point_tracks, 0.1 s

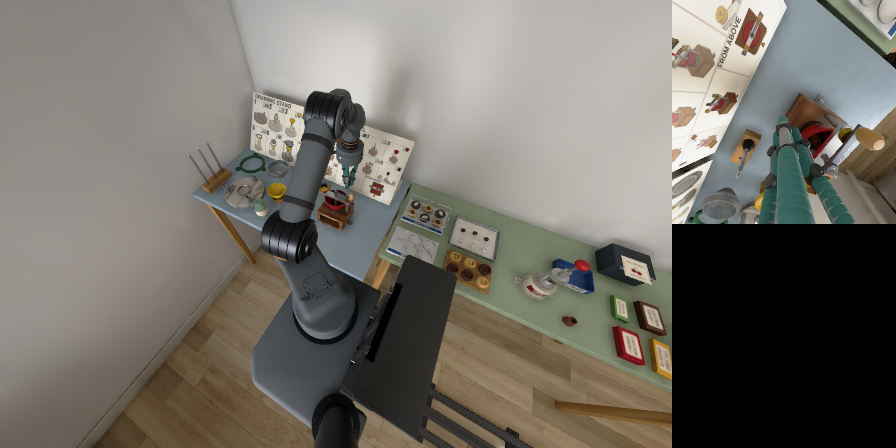R 52 -176 967, 1 55 83, 69 60 -40, 16. Camera 846, 0 -56 -83
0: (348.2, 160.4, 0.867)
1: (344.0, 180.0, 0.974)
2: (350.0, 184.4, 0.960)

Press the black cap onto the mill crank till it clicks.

0: (344.9, 155.3, 0.822)
1: (341.8, 178.3, 0.923)
2: (346.2, 179.8, 0.918)
